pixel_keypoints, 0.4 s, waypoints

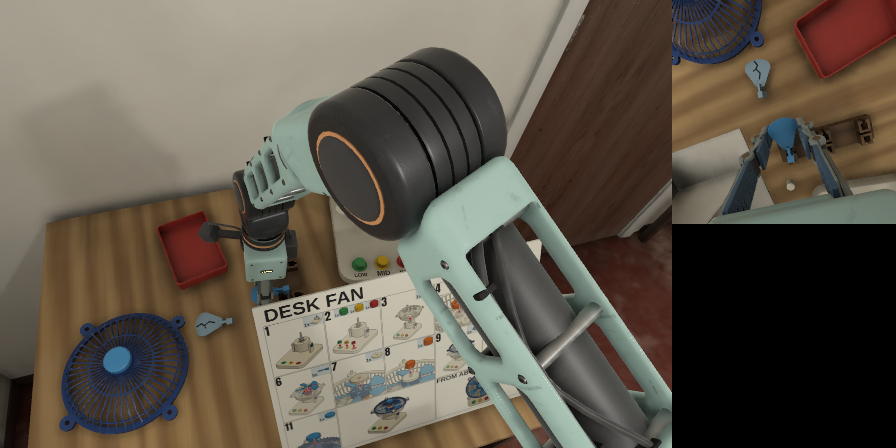R -131 121 829, -13 59 80, -19 -80 57, 42. Base. Camera 807, 4 -58 -81

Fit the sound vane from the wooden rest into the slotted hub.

R459450444450533457460496452 B500500500
